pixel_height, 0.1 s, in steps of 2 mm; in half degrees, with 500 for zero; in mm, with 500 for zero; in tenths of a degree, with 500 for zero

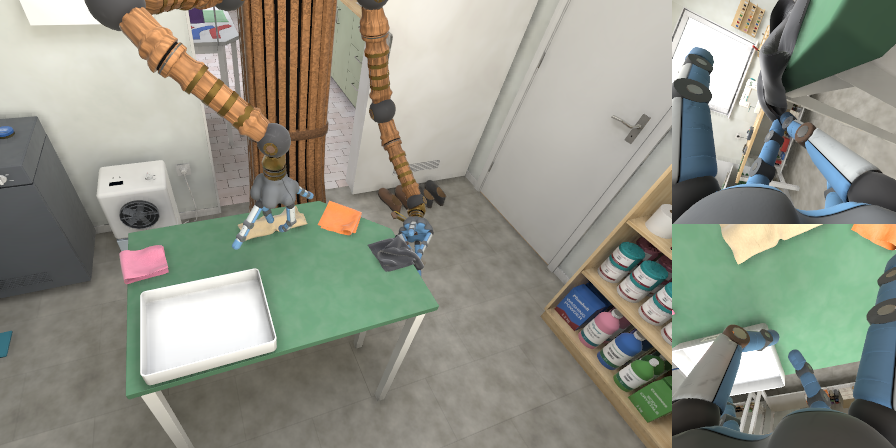R -101 802 793, 0 100 0, 77 0 -64, 27, tips 0 -23 179, 146 0 158, 0 23 179, -146 0 158. L 397 1055 919, -16 6 -99, -92 34 17, 0, tips 0 6 182, 123 0 174, 0 -10 184, -124 0 173. Base. Camera 1860, 7 70 71, 100 -9 0

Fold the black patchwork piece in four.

R275221529500500500502t500499500i500500499m500501500r500500500 L415253407502501499500t500479488i497500502m500533481r505500502 B500500500
